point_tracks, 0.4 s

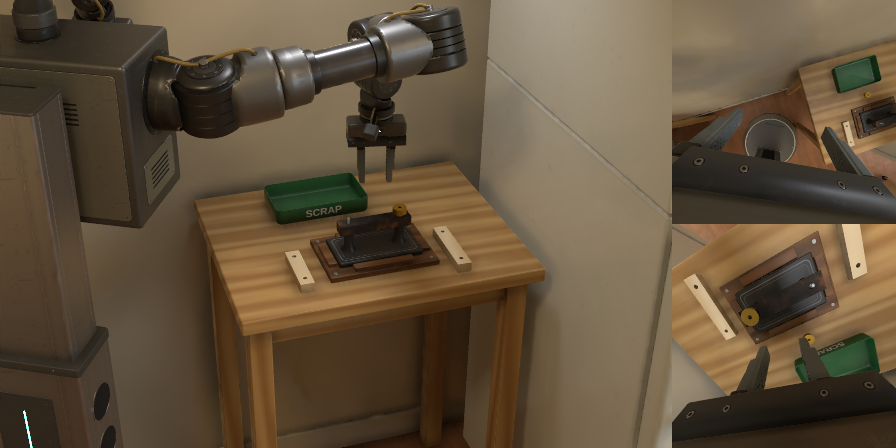R 77 -95 2104, 0 86 50, -100 4 -6, 42. L -404 -271 1972, 9 64 76, 98 10 -19, 110. Base. Camera 1930, -1 -86 -51
0: (375.3, 118.2, 2.044)
1: (390.1, 173.7, 2.106)
2: (358.5, 174.9, 2.102)
10: (97.2, 23.1, 1.880)
11: (147.4, 77.1, 1.959)
12: (80.8, 71.8, 1.985)
base: (0.000, 0.000, 0.000)

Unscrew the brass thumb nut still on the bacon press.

0: (398.2, 127.4, 2.011)
1: (409.6, 189.0, 2.055)
2: (384.0, 179.0, 2.090)
10: (97.2, 22.9, 1.881)
11: (147.4, 76.9, 1.960)
12: (80.8, 71.6, 1.985)
